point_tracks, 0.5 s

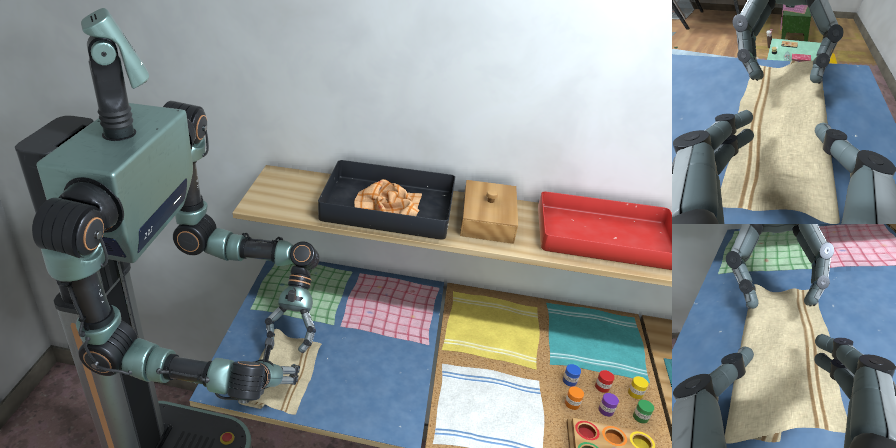R -149 359 1480, 17 13 98, 97 15 -19, 68, tips 0 -43 146, 12 42 147, -12 42 147. L -127 311 1554, -19 95 -23, -97 -14 18, 68, tips 0 43 146, 12 -42 147, -12 -42 147. Base. Camera 1975, 2 -82 -56
0: (261.0, 373.4, 1.363)
1: (258.2, 364.4, 1.489)
2: (292.1, 371.3, 1.472)
3: (0.000, -0.043, 0.146)
4: (0.012, 0.042, 0.147)
5: (-0.012, 0.042, 0.147)
10: (295.4, 297.0, 1.582)
11: (269.9, 339.4, 1.562)
12: (302.4, 345.5, 1.546)
13: (0.000, 0.043, 0.146)
14: (0.012, -0.042, 0.147)
15: (-0.012, -0.042, 0.147)
base: (0.000, 0.000, 0.000)

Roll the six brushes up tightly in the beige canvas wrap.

0: (250.0, 372.4, 1.374)
1: (245.1, 362.9, 1.500)
2: (284.1, 370.9, 1.482)
3: (0.000, -0.050, 0.146)
4: (0.012, 0.049, 0.147)
5: (-0.012, 0.049, 0.147)
10: (285.3, 297.6, 1.589)
11: (257.3, 339.2, 1.570)
12: (294.6, 346.3, 1.552)
13: (0.000, 0.050, 0.146)
14: (0.012, -0.048, 0.147)
15: (-0.012, -0.048, 0.147)
